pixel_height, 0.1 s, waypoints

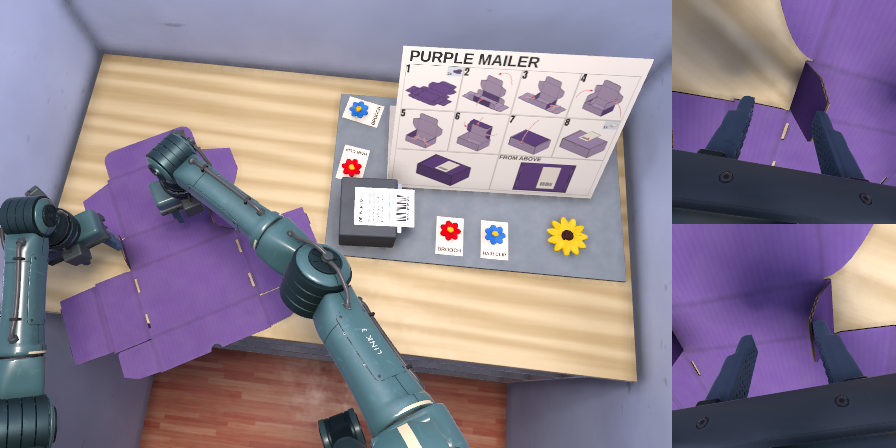R -275 949 338, -8 100 -5, 90 9 42, 53. L -448 949 256, 8 100 1, 90 -8 42, 54. Base. Camera 1026, 0 95 31, 100 1 0

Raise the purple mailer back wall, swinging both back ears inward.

R201208076501499491509 L094253076493500507508 B500500501
